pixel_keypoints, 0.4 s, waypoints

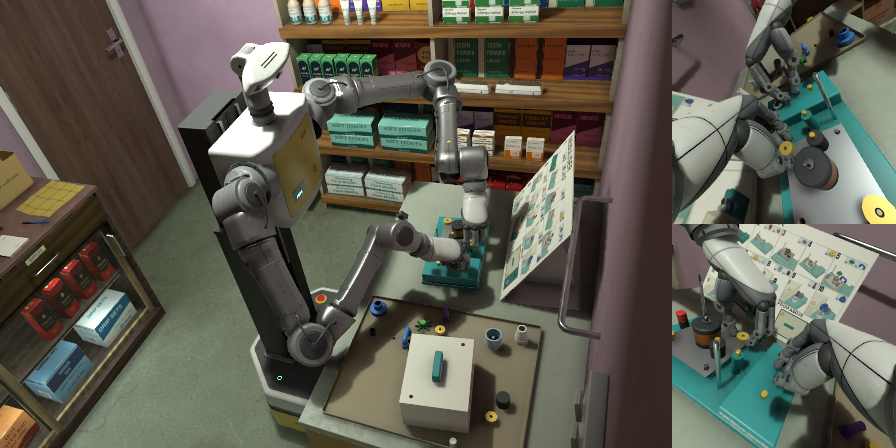R 318 108 1498, 31 52 80, 95 -12 -30, 5, tips 17 40 134, 26 61 136, 7 61 135, -11 43 71. L 385 50 1567, 17 74 65, 12 -67 74, 21, tips 16 -32 134, 26 -68 135, 7 -69 135, -10 -43 72. Base. Camera 1168, -18 -74 -65

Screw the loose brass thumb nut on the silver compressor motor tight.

R609532508608565509621563507t499497501i500500500m501514507r500500499 L633478500635521494632529506t501491498i499503499m500505498r500500497
